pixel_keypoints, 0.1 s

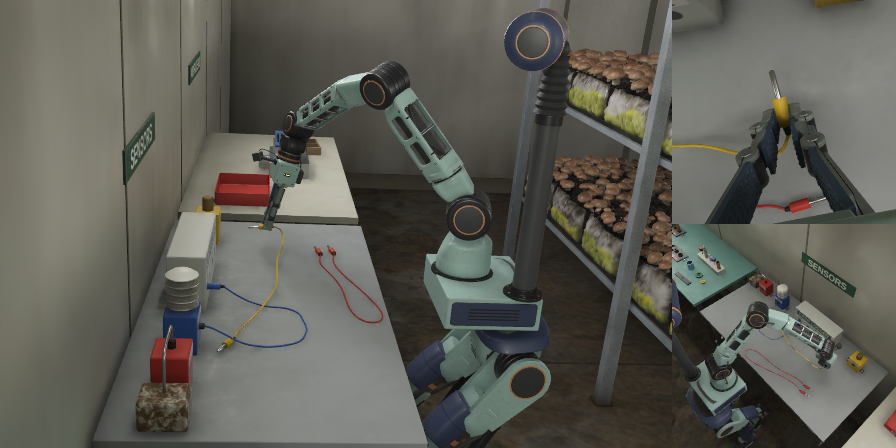R -187 -7 2150, -31 91 26, -20 -33 92, 14. Base. Camera 802, 6 -94 -33

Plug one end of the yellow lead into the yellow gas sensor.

R439434518426494522425491516
